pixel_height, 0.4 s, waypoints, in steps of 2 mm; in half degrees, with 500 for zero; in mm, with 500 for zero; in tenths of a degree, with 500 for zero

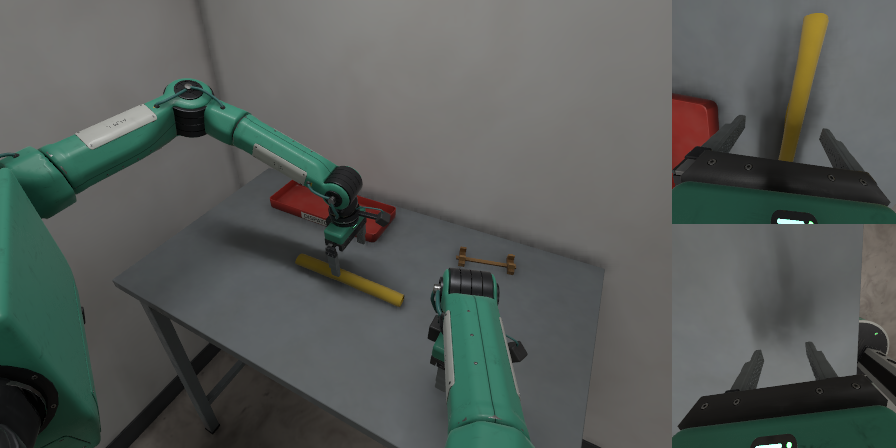R 180 674 415, 0 100 1, -54 1 -84, 62. L 3 666 725, 5 100 8, -54 10 -84, 110. Base. Camera 1627, -3 62 79, 100 4 0

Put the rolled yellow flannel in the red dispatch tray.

R448368476499500500500 L346256479491500505500 B500500499
